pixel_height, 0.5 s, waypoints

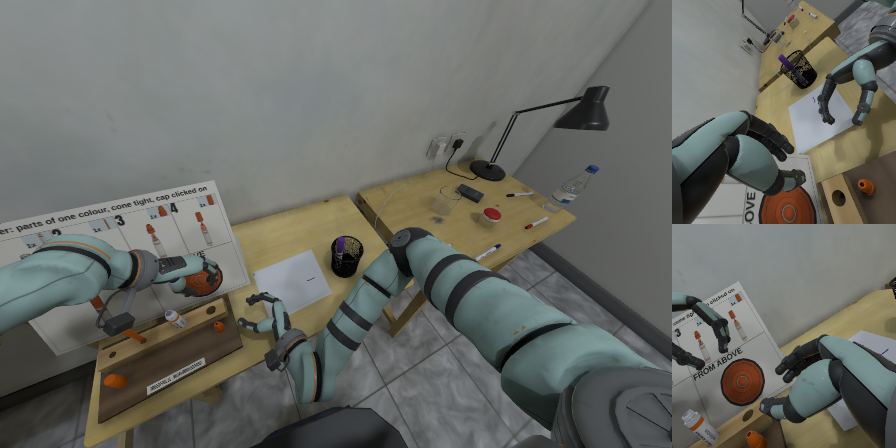R -159 513 192, -96 24 16, 16 0 99, 31, tips 13 17 105, 18 61 105, 3 61 105. L -244 451 217, 1 100 2, -67 2 -74, 21, tips 13 -23 104, 18 -56 105, 4 -57 105. Base. Camera 614, 6 74 67, 100 -7 0

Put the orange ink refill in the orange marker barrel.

R246309102500500500501t500500500i500500500m500500500 L108324154498514500499t500500500i501500500m500500500
